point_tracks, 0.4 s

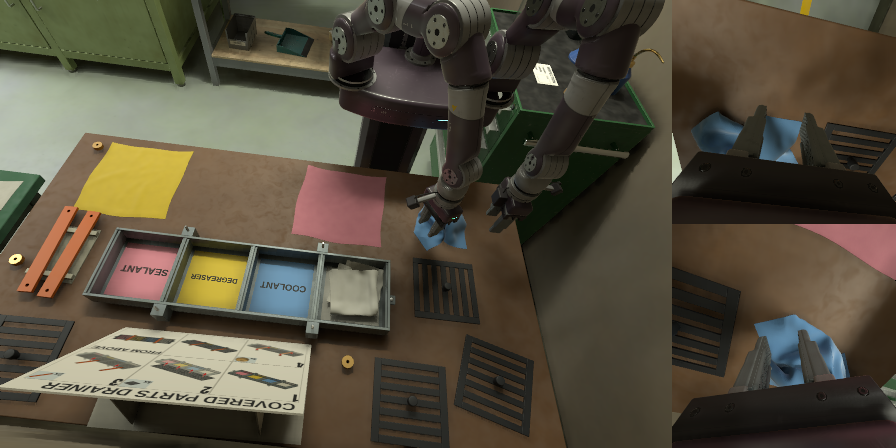R 250 4 910, -8 53 85, -42 -79 45, 36. L 421 -10 898, -8 53 85, -8 84 -53, 43. Base. Camera 812, 8 -53 -85
0: (443.7, 198.4, 0.809)
1: (433.8, 232.9, 0.898)
2: (422.5, 216.6, 0.923)
10: (518.1, 192.0, 0.797)
11: (495.7, 229.5, 0.881)
12: (491.8, 209.6, 0.915)
base: (0.000, 0.000, 0.000)

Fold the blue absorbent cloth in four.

0: (444.8, 208.3, 0.827)
1: (435.6, 241.2, 0.916)
2: (423.1, 225.6, 0.940)
10: (518.2, 192.0, 0.797)
11: (495.7, 229.5, 0.881)
12: (491.8, 209.6, 0.915)
